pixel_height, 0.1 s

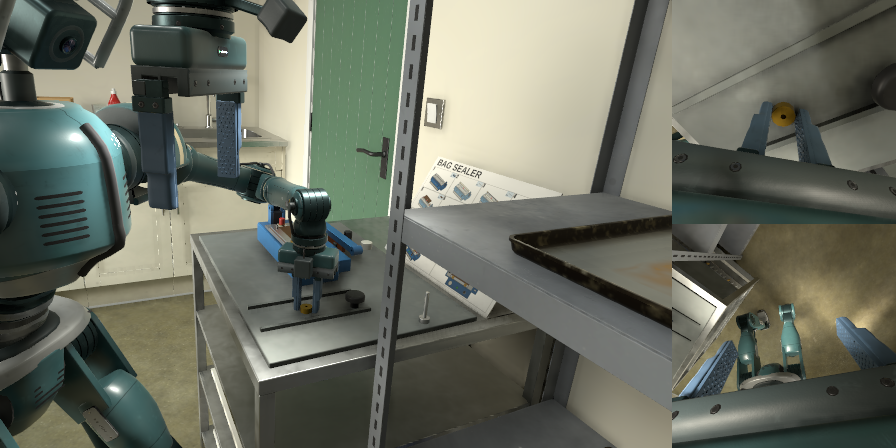R -116 98 408, 0 100 0, -21 0 -98, 110. L -34 451 838, 0 100 -1, 98 0 -22, 27. Base. Camera 481, 2 31 95, 100 -5 0

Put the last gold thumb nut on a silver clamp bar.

L306303030500500500473
